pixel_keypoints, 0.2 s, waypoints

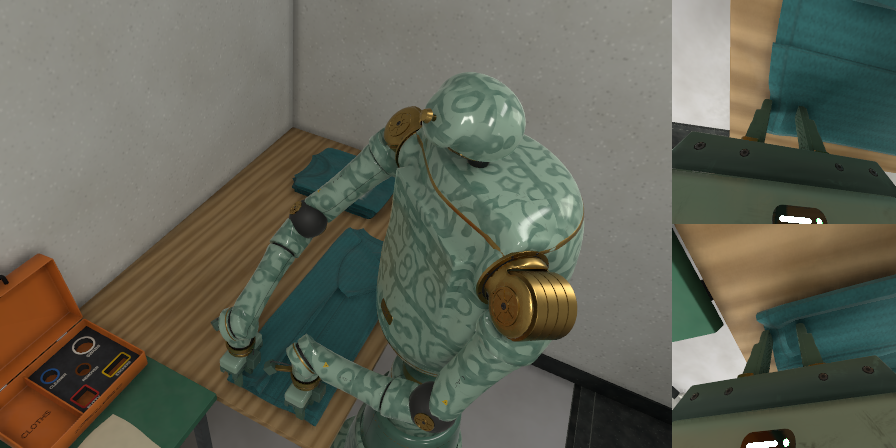R -230 378 1345, -6 75 66, 46 -57 68, 33. L -75 439 1290, -6 75 66, 46 -57 69, 33. Base. Camera 1203, 6 -75 -66

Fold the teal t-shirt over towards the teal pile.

R406680503403734505414713501 L470729502473760500464782504 B500500500
